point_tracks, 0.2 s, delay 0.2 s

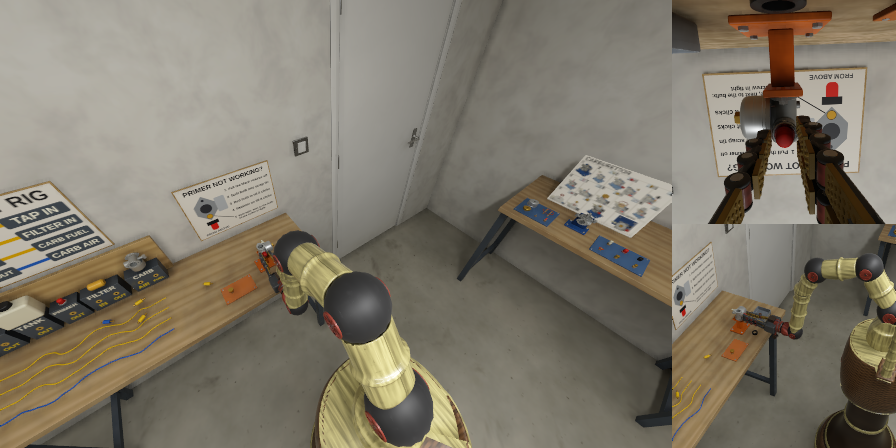R -311 147 1068, -59 -58 56, -81 42 -41, 26. Base. Camera 1841, 0 -70 -71
0: (277.8, 274.4, 1.001)
1: (270.3, 253.3, 1.078)
2: (260.9, 258.1, 1.059)
base: (0.000, 0.000, 0.000)

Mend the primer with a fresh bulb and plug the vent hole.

0: (279.3, 276.5, 0.993)
1: (271.6, 255.2, 1.070)
2: (262.2, 260.1, 1.051)
